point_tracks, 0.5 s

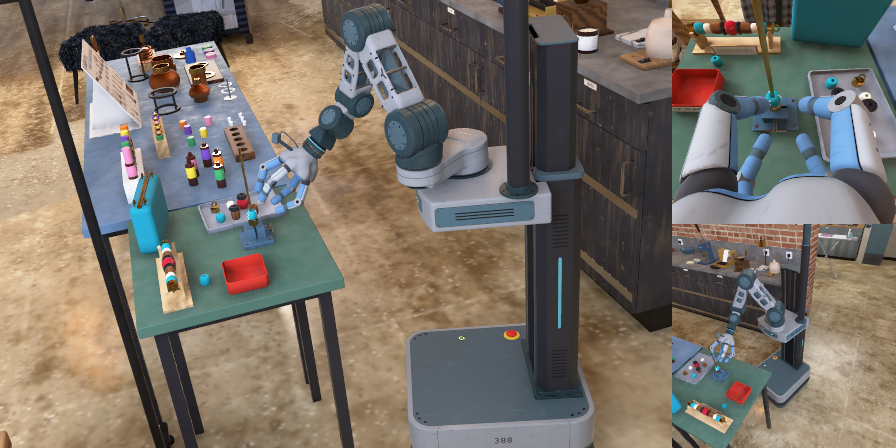R -171 -68 2099, -66 73 18, 33 6 94, 59, tips 0 -39 158, 39 0 157, 0 39 158, -39 0 158. Base. Camera 1013, -12 -87 -47
0: (299.3, 162.5, 2.078)
1: (263.1, 195.3, 2.062)
2: (275.4, 198.2, 2.137)
3: (0.000, -0.039, 0.158)
4: (0.039, 0.000, 0.157)
5: (0.000, 0.039, 0.158)
6: (-0.039, 0.000, 0.158)
base: (0.000, 0.000, 0.000)

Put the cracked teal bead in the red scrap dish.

0: (277.5, 172.1, 2.053)
1: (240.0, 204.6, 2.037)
2: (253.3, 207.4, 2.112)
4: (0.040, 0.000, 0.157)
